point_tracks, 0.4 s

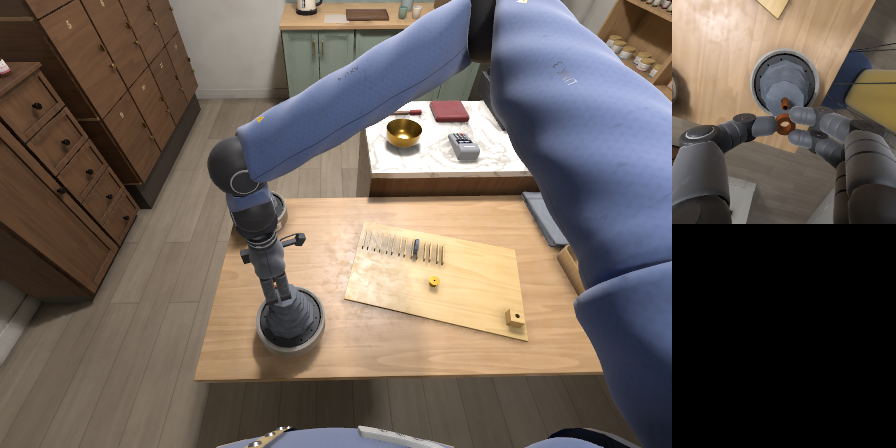R -144 144 741, 1 64 77, 32 73 -61, 13, tips 0 -19 158, 15 15 160, -15 16 160. Base. Head 0 50. Camera 1726, 0 -64 -77
0: (266.6, 254.8, 0.649)
1: (274.1, 276.9, 0.751)
2: (276.7, 288.4, 0.731)
3: (0.000, -0.019, 0.158)
4: (0.015, 0.015, 0.160)
5: (-0.015, 0.016, 0.160)
base: (0.000, 0.000, 0.000)
head: (0.001, 0.872)

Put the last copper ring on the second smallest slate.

0: (266.8, 257.1, 0.657)
1: (274.3, 281.0, 0.755)
2: (275.9, 288.0, 0.743)
3: (0.000, -0.017, 0.157)
4: (0.015, 0.011, 0.158)
5: (-0.015, 0.012, 0.159)
